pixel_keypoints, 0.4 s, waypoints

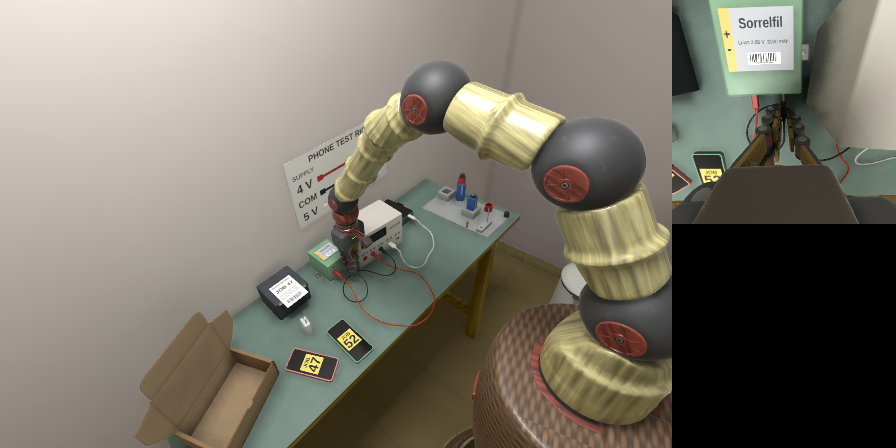R 54 140 1086, 12 75 64, 73 -51 46, 8. Base. Camera 844, -14 -77 -63

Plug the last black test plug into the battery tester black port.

R510522504512564506516559502 B500500500
